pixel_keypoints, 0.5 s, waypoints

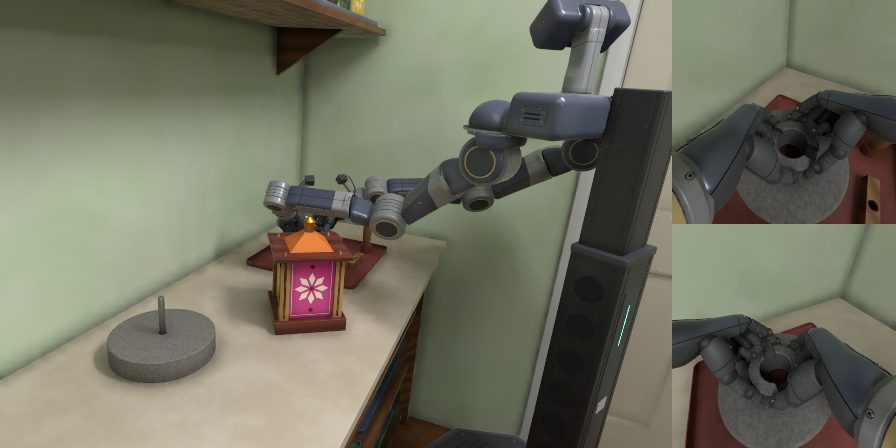R -68 24 1451, -61 79 -3, -44 -31 84, 53, tips 14 0 125, 14 93 126, 7 43 68, -10 40 61, -21 39 55. L -88 26 1440, 50 69 51, 44 31 -85, 53, tips 14 -1 124, 13 -94 125, 6 -44 69, -10 -40 61, -21 -40 56. Base. Camera 1354, 7 -95 -31

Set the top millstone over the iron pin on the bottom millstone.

R501452492480503495473493486t503535498i503467499m500500496r500501496l500501497 L450458496475505501468495492t503465497i503535498m500500495r500499496l500499496 B500500500
